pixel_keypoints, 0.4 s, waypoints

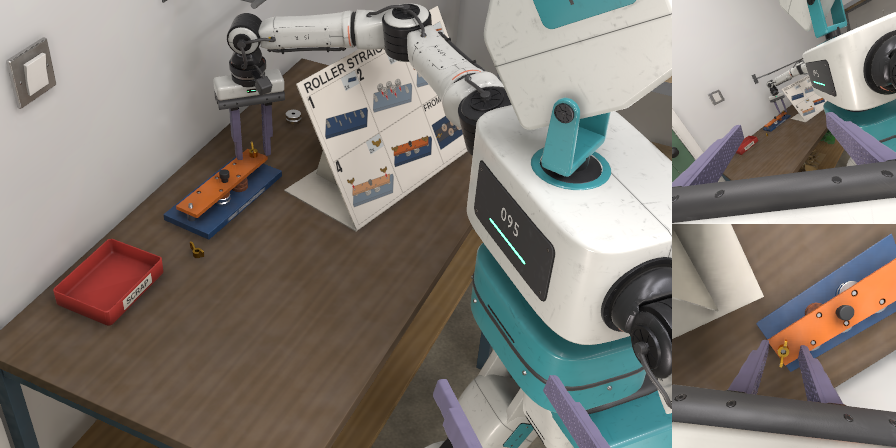R -167 -149 1919, 0 78 63, -96 17 -22, 46. L 182 186 1055, -27 -55 79, 94 2 34, 128. Base. Camera 1157, 0 -78 -63

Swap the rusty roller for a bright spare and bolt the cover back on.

R414308498430381498402388498 L709864499719746499601752500 B500500500
